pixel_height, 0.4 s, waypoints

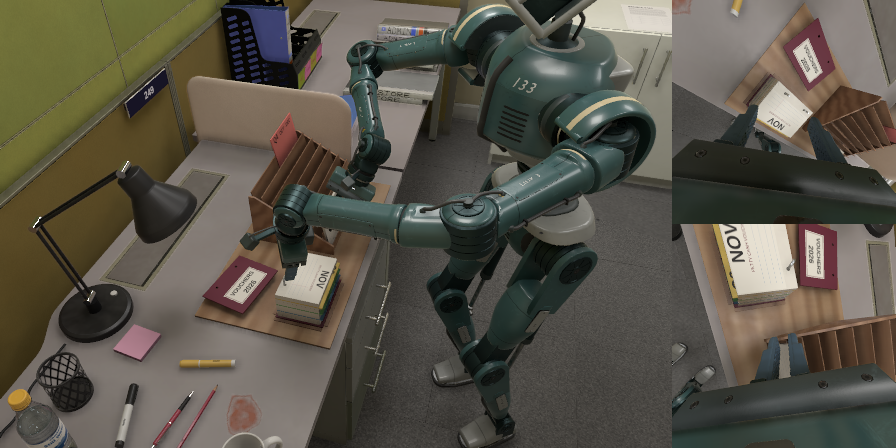R -25 908 1031, -49 85 -19, -86 -44 26, 13. L -118 818 804, -16 94 30, -22 -33 92, 70. Base. Camera 1047, -1 67 74, 100 2 0

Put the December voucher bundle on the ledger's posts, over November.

R327194151483500445500 L285257229 B500500500
